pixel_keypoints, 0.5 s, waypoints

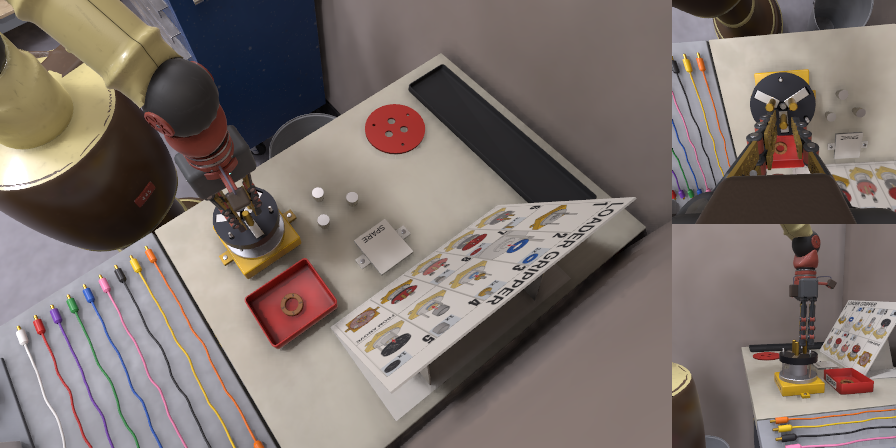R -155 -22 709, 6 42 91, 83 -53 19, 24. Base. Camera 784, -5 -41 -91

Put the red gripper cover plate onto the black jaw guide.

R396369446395457448439416461 B500500500
